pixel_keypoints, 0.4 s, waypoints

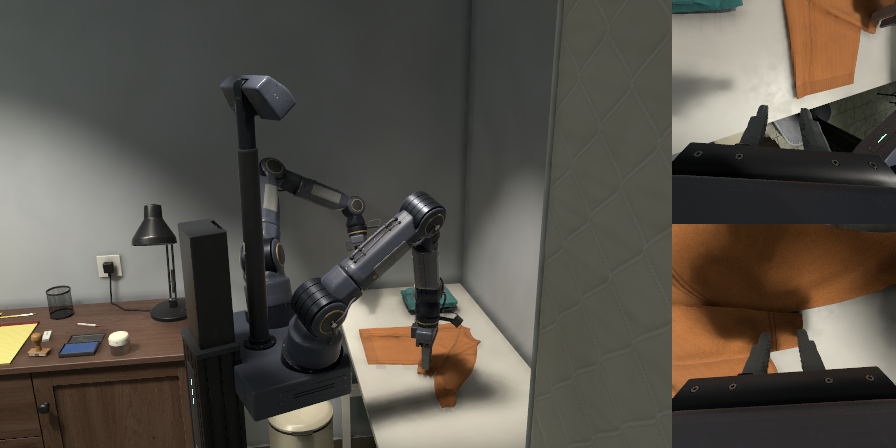R 265 403 1805, 2 96 28, -31 28 -91, 32. L 98 161 2110, 17 98 -12, -15 -10 -98, 38. Base. Camera 1702, -3 -96 -29

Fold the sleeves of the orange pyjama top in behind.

R590657503590706501587717506 L521517500 B500500500
